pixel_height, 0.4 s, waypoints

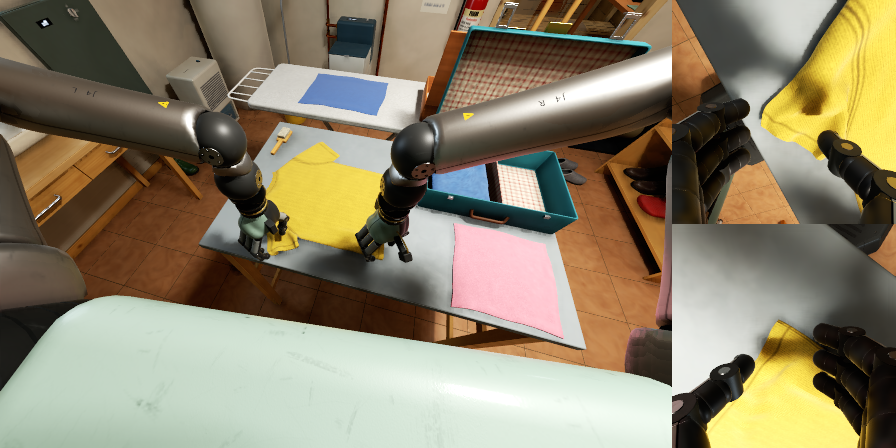R 115 525 259, 0 100 0, -94 0 -34, 47, tips 0 -33 145, 23 32 146, 0 31 147, -23 31 147. L -171 524 275, -1 100 0, 66 0 75, 55, tips 0 37 145, 23 -36 147, 0 -35 147, -23 -36 147. Base. Head 8 58. Camera 577, 0 85 53, 100 0 0

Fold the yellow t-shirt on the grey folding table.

R379244055500464500497t500501501i500499500m500499500r500499500 L270238056500463501497t500499500i500501500m500502500r500501500
